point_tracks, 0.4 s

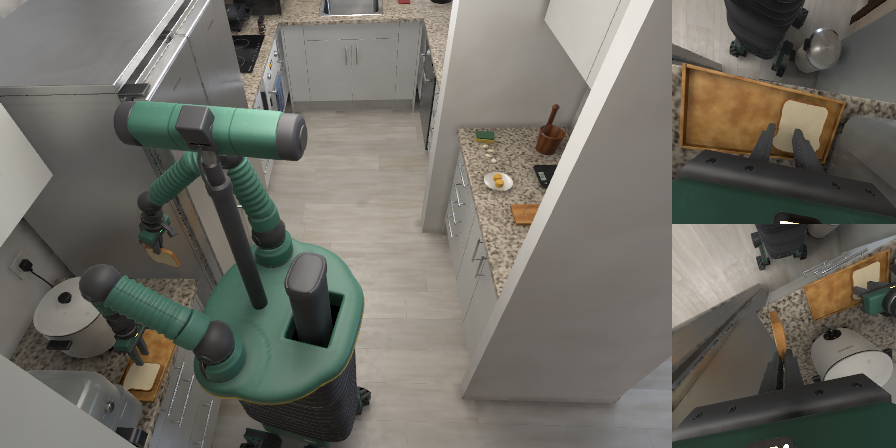R -622 88 1474, -24 59 77, -27 72 -63, 6. L -677 465 1473, 3 77 63, -11 63 -77, 30. Base. Camera 2352, -5 -67 -74
0: (153.6, 228.3, 1.381)
1: (158.9, 245.4, 1.482)
2: (154.9, 251.0, 1.466)
10: (129.3, 335.5, 1.397)
11: (137.6, 362.6, 1.453)
12: (144.3, 350.0, 1.492)
base: (0.000, 0.000, 0.000)

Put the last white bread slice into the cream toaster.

0: (153.6, 228.3, 1.381)
1: (159.0, 245.2, 1.483)
2: (154.7, 251.2, 1.465)
10: (132.7, 340.5, 1.421)
11: (140.7, 367.0, 1.478)
12: (147.2, 354.5, 1.517)
